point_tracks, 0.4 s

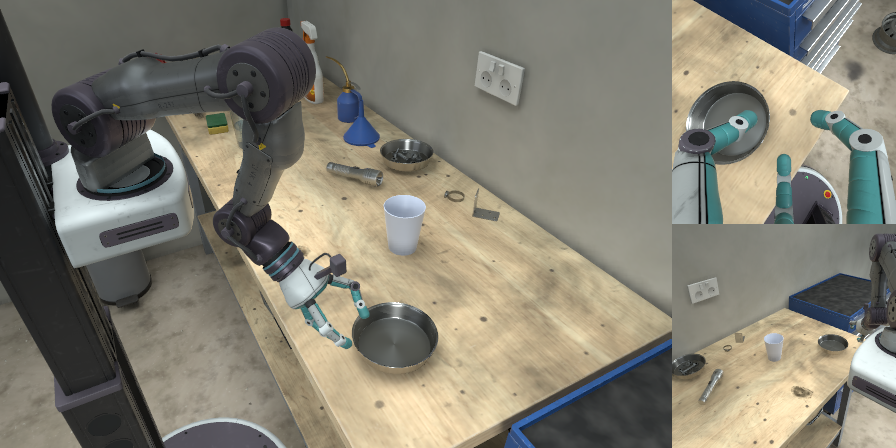R 16 159 764, 66 73 17, -70 68 -24, 55, tips 0 -34 123, 30 17 123, -30 17 123. Camera 711, -3 -81 -58
0: (292.4, 271.2, 0.744)
1: (362.5, 310.1, 0.773)
2: (328.3, 346.1, 0.755)
3: (0.000, -0.034, 0.123)
4: (0.030, 0.017, 0.123)
5: (-0.030, 0.017, 0.123)

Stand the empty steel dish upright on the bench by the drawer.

done
